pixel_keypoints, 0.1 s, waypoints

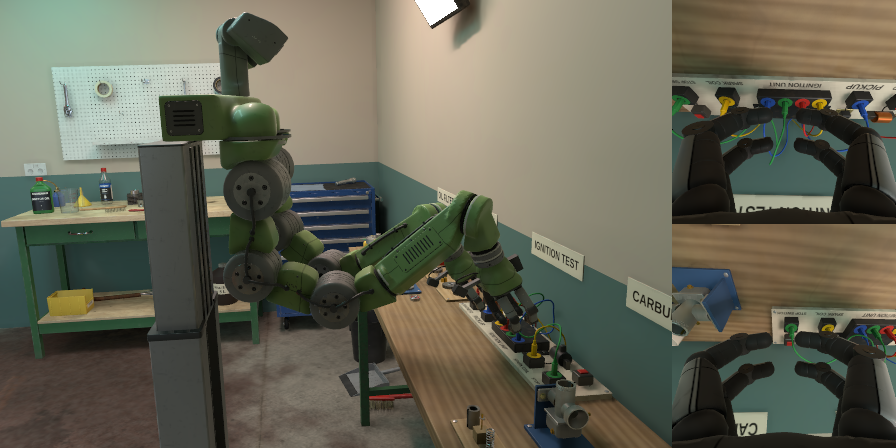R 361 199 1079, 44 87 25, -15 -20 97, 22, tips 18 -19 130, 18 19 131, -18 19 130, -18 -19 130. L 365 193 1324, 56 80 20, -9 -19 98, 22, tips 18 19 131, 18 -19 131, -18 -19 131, -18 19 130. Base. Camera 585, -3 -98 -20

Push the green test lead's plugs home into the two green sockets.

R652566495675651491667639492i500500500m500500500r500500500 L616525501631588499635594505t500499500i500500500m500500500r500500500 B500500500
